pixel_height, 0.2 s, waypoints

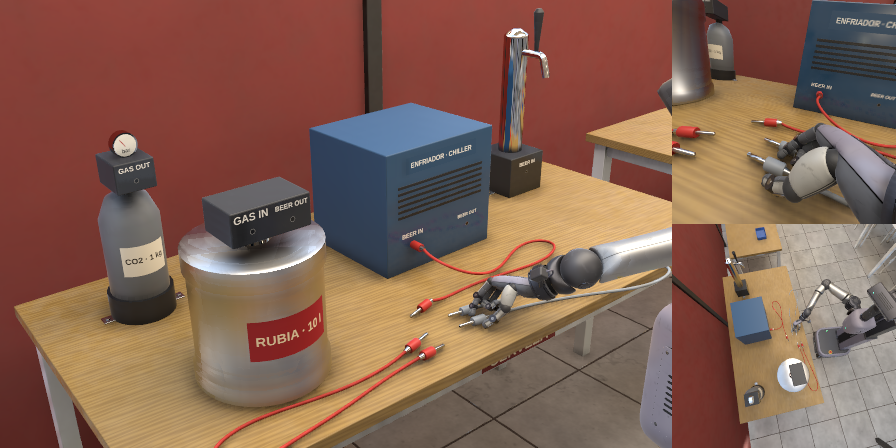R 238 734 1205, -62 74 -26, -49 -10 87, 15, tips 13 20 104, 13 59 105, 5 37 62, -8 34 56. Base. Camera 749, -2 41 91, 100 4 0

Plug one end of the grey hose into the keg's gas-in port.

R480316015500500500497t500503500i500497500m500500500r500500500 B500500500
